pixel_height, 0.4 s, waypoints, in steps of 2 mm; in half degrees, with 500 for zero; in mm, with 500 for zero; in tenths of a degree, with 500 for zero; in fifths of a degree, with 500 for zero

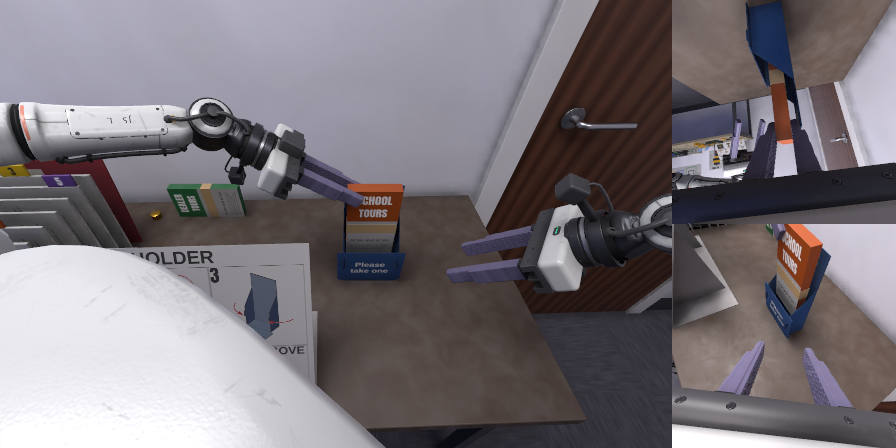R 219 415 323, -54 74 40, 59 0 81, 60. L 34 351 427, 86 52 1, 1 -3 100, 22. Base. Head 40 45. Camera 1342, 0 71 71, 100 0 0

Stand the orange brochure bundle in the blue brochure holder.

R463260464500500500500 L352211472505500500479 B500500500
